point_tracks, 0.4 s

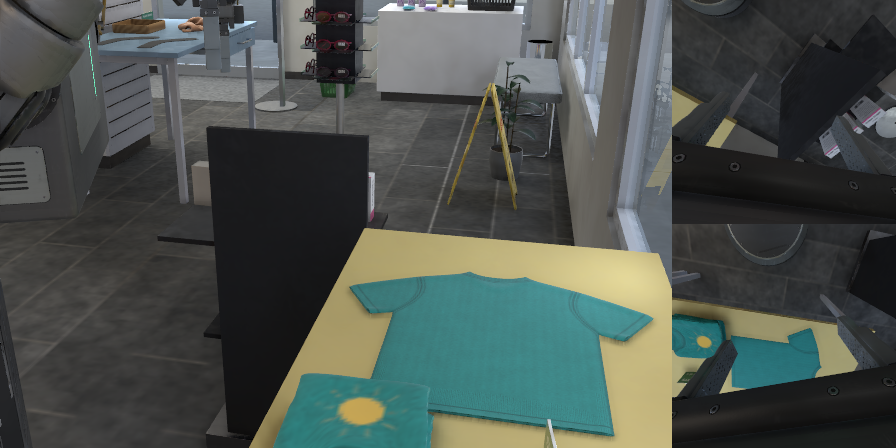R -182 -252 1123, 1 93 38, -16 -37 91, 110. L -234 -342 1594, 1 93 38, -16 -37 91, 110. Base. Camera 1432, 0 -93 -38
0: (206.2, -32.8, 1.078)
1: (212.6, 60.5, 1.064)
2: (211.6, 45.6, 1.183)
10: (219.8, 0.8, 1.549)
11: (222.8, 54.8, 1.653)
12: (224.4, 65.8, 1.535)
base: (0.000, 0.000, 0.000)

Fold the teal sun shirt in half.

0: (209.5, -32.3, 1.078)
1: (215.6, 61.0, 1.065)
2: (214.3, 46.1, 1.183)
10: (221.8, 1.4, 1.550)
11: (224.5, 55.3, 1.655)
12: (226.3, 66.3, 1.536)
base: (0.075, 0.000, -0.001)
